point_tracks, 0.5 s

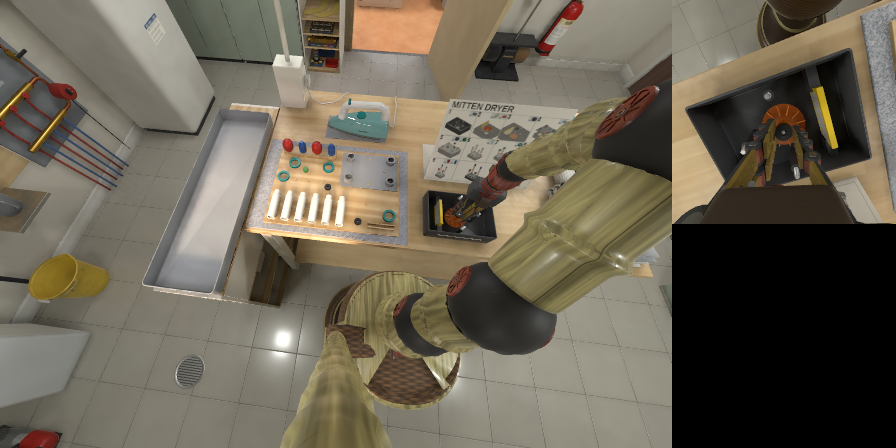R 461 -42 825, 0 38 92, -91 -38 16, 25. Base. Camera 802, 0 -38 -92
0: (479.5, 195.6, 0.714)
1: (466.2, 214.0, 0.822)
2: (454.0, 209.4, 0.829)
base: (0.000, 0.000, 0.000)

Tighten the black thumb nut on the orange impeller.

0: (479.7, 195.9, 0.714)
1: (468.0, 214.9, 0.821)
2: (452.7, 209.2, 0.830)
